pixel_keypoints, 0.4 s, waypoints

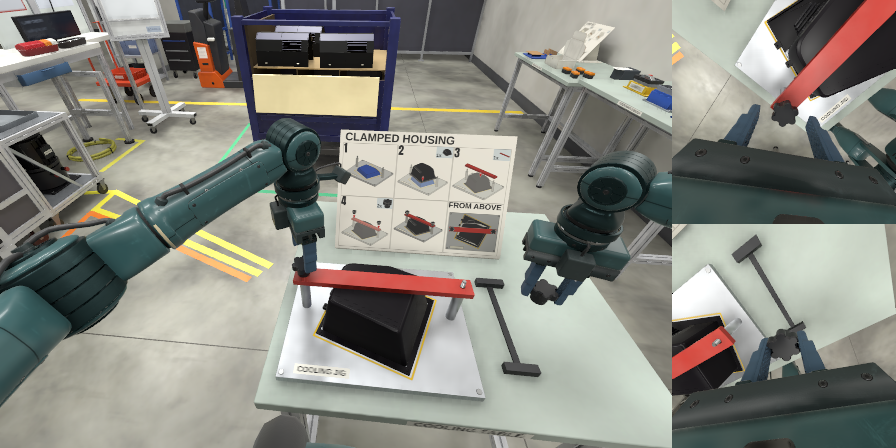R 339 110 498, 1 78 63, 92 24 -31, 37. L -59 51 557, 0 77 63, 38 58 -72, 65. Base. Head -9 40. Camera 564, 0 -77 -64

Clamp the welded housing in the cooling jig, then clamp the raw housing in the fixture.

R677494558639578524662572573 L462458501 B500500500
